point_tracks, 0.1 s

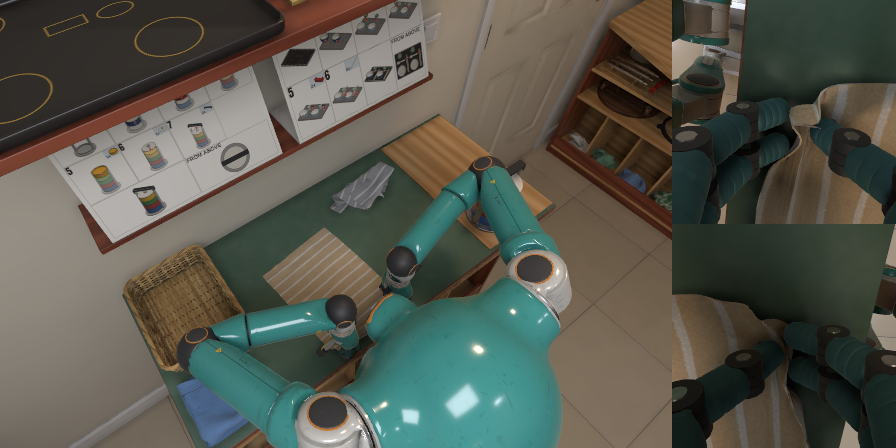R 160 217 1212, 3 55 83, 68 60 -42, 1, tips 0 -9 146, 12 8 147, -12 9 146. L 21 324 1145, 5 57 82, -68 -58 44, 11, tips 0 24 146, 12 -5 147, -12 -4 147. Base. Camera 1148, -3 -56 -83
0: (396.3, 282.1, 1.112)
1: (389.6, 298.3, 1.216)
2: (395.1, 303.4, 1.208)
3: (0.000, -0.009, 0.146)
4: (0.012, 0.008, 0.147)
5: (-0.012, 0.009, 0.146)
10: (341.4, 329.2, 1.046)
11: (338.8, 341.8, 1.151)
12: (347.1, 350.2, 1.138)
13: (0.000, 0.024, 0.146)
14: (0.012, -0.005, 0.147)
15: (-0.012, -0.004, 0.147)
base: (0.000, 0.000, 0.000)

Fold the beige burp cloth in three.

0: (396.3, 282.2, 1.112)
1: (389.8, 298.6, 1.217)
2: (395.1, 303.4, 1.208)
3: (0.000, -0.003, 0.145)
4: (0.012, 0.003, 0.147)
5: (-0.012, 0.004, 0.146)
10: (341.5, 329.4, 1.047)
11: (340.6, 343.8, 1.150)
12: (345.8, 349.1, 1.141)
13: (0.000, 0.012, 0.142)
14: (0.012, 0.004, 0.143)
15: (-0.012, 0.004, 0.143)
